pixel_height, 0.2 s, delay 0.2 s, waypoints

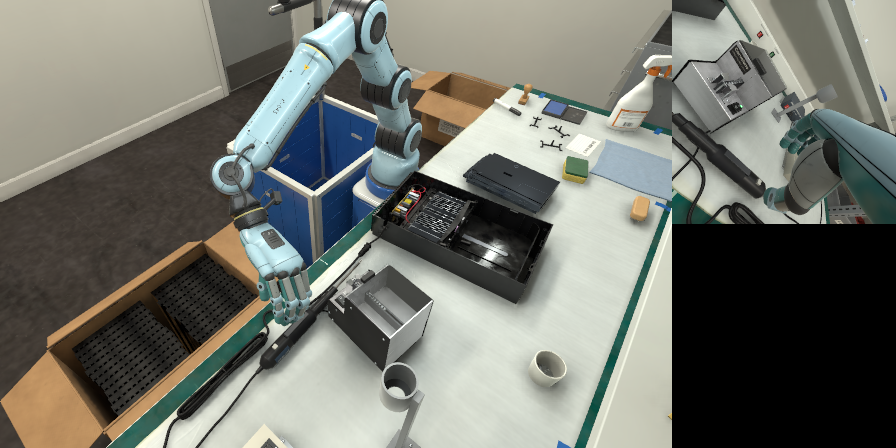R -116 657 424, -11 92 -38, 80 -15 -59, 66, tips 18 14 148, 25 98 149, 5 98 149, -15 99 145, -33 101 130. Camera 795, -1 72 70, 100 1 0

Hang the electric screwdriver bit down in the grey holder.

R280316102501500498501t500501500i500500500m500499500r500500500l500500500
